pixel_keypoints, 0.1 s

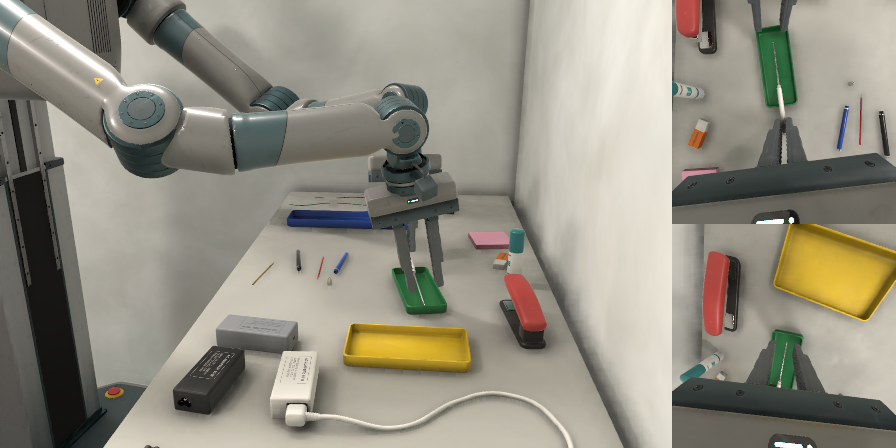R 139 88 990, 20 87 45, -98 22 1, 32. L 129 39 1162, 3 100 7, -100 3 -7, 8. Camera 454, -2 -95 -32

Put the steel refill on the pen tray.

R567454460602540472564558474 L567433500563531500574530500
